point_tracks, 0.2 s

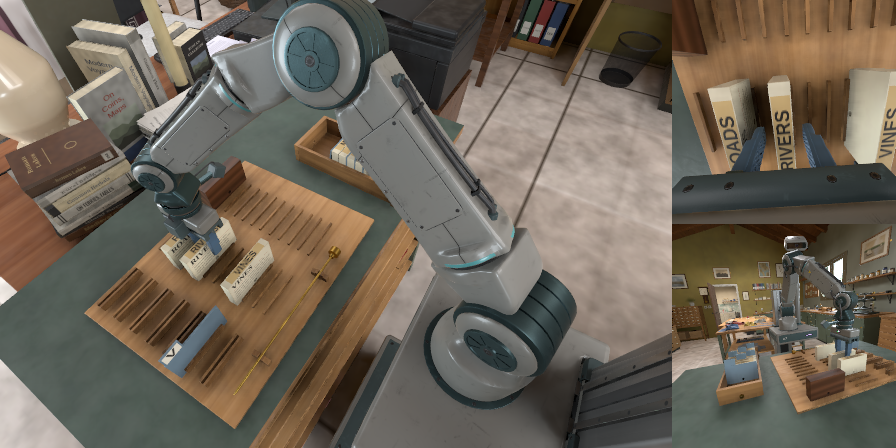R -272 39 751, 3 60 80, 85 40 -33, 44. Base. Camera 697, -2 -59 -81
0: (184.4, 205.4, 0.655)
1: (194.1, 235.5, 0.762)
2: (216.6, 248.3, 0.741)
base: (0.000, 0.000, 0.000)

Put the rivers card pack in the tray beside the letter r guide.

0: (184.8, 205.3, 0.656)
1: (201.2, 239.2, 0.756)
2: (209.9, 244.1, 0.748)
